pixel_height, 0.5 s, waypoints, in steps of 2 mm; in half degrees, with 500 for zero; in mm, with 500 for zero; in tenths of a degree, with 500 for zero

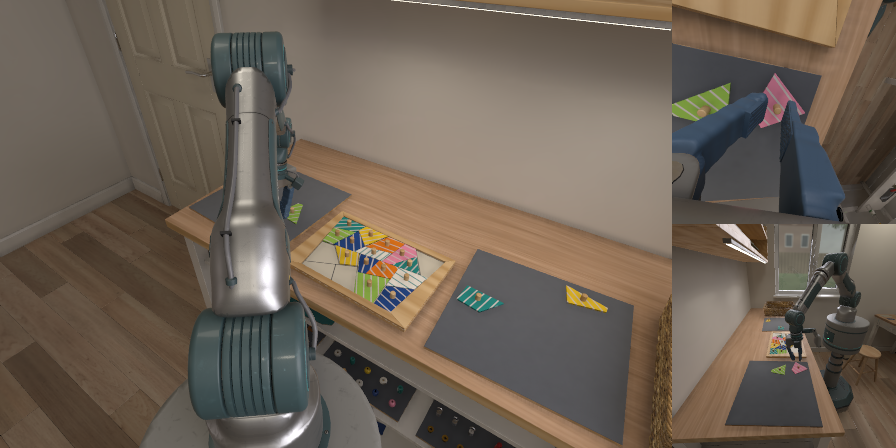R -177 668 871, -10 99 -12, -67 -16 -73, 22. Base. Camera 1580, 0 62 78, 100 1 0

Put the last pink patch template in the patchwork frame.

R261218449501500501500 B500500500
